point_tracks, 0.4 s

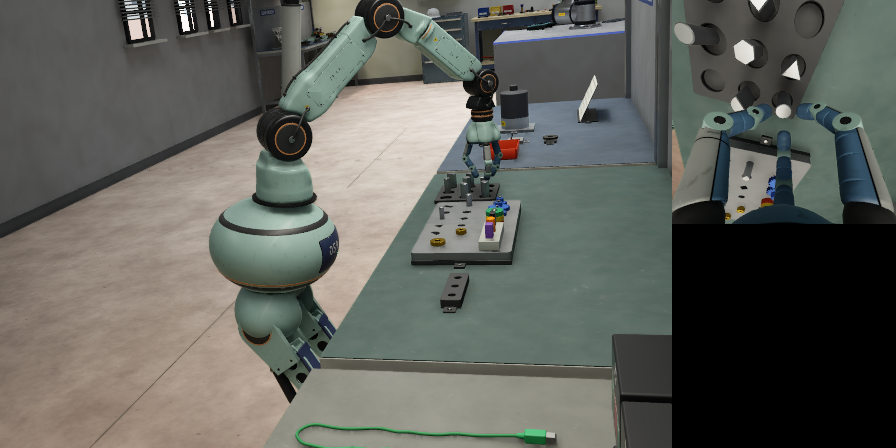R 415 -142 2100, 10 95 29, 87 5 -49, 34, tips 0 -25 147, 22 12 147, -22 12 147. Base. Camera 572, -11 -95 -29
0: (481.8, 129.6, 2.065)
1: (474.6, 171.9, 2.113)
2: (493.2, 172.3, 2.087)
3: (0.000, -0.025, 0.147)
4: (0.022, 0.012, 0.147)
5: (-0.022, 0.012, 0.147)
base: (0.000, 0.000, 0.000)

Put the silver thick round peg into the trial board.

0: (481.8, 136.3, 2.071)
1: (476.2, 178.4, 2.116)
2: (491.5, 178.8, 2.095)
3: (0.000, -0.020, 0.147)
4: (0.018, 0.010, 0.147)
5: (-0.017, 0.009, 0.147)
